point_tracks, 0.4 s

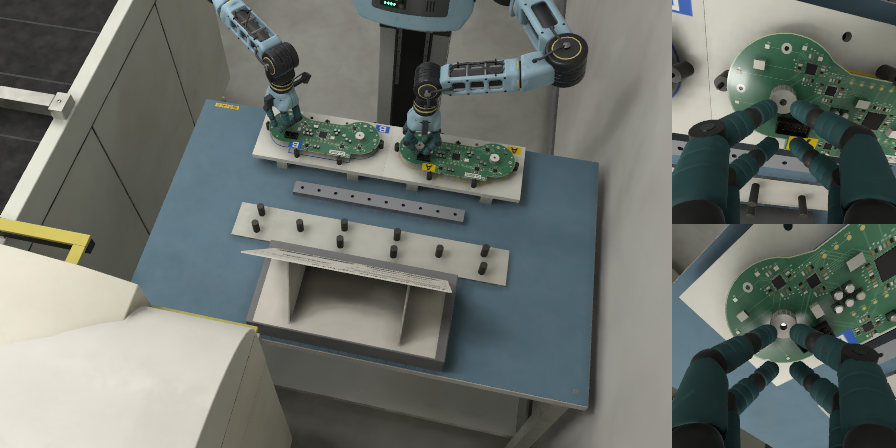R -140 -271 1822, -4 55 83, 67 63 -39, 9, tips 18 -13 131, 19 12 131, -19 12 131, -19 -12 131. L 219 -203 1771, 2 58 82, 100 2 -4, 9, tips 18 13 131, 19 -13 132, -19 -12 131, -19 13 131. Base. Camera 1526, -3 -50 -86
0: (280.9, 88.8, 1.722)
1: (278.7, 117.8, 1.828)
2: (285.7, 124.1, 1.817)
3: (0.018, -0.013, 0.131)
4: (0.019, 0.012, 0.131)
5: (-0.019, 0.012, 0.131)
6: (-0.019, -0.012, 0.131)
10: (423.8, 111.2, 1.673)
11: (425.6, 144.3, 1.770)
12: (414.1, 144.2, 1.772)
13: (0.018, 0.013, 0.131)
14: (0.019, -0.013, 0.132)
15: (-0.019, -0.012, 0.131)
16: (-0.019, 0.013, 0.131)
base: (0.000, 0.000, 0.000)

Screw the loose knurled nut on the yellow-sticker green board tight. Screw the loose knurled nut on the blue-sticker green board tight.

0: (283.9, 89.3, 1.721)
1: (283.8, 123.8, 1.817)
2: (294.2, 120.8, 1.822)
6: (-0.019, -0.013, 0.131)
10: (426.4, 109.9, 1.675)
11: (428.0, 136.8, 1.782)
12: (424.0, 145.2, 1.769)
